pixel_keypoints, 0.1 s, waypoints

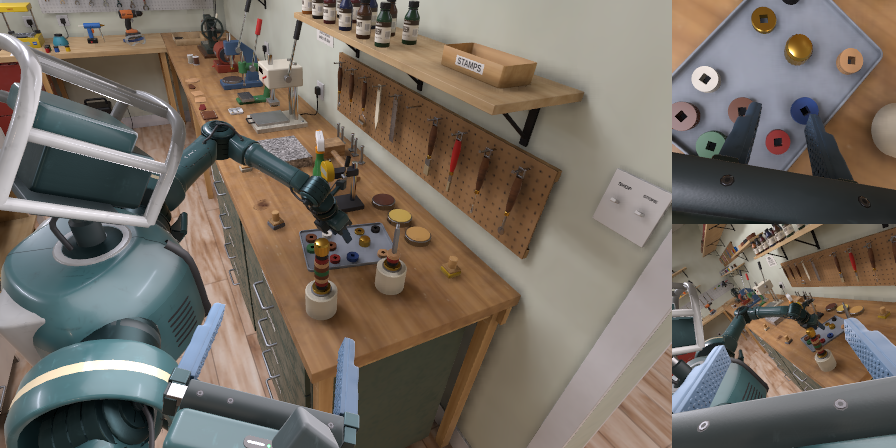R -49 102 351, 7 -53 85, 95 29 10, 110. L 16 30 1138, 32 54 78, 67 45 -59, 43. Base. Camera 778, 3 -81 -59

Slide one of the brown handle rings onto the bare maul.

R410874502 L480478538503521534486505536 B500499500
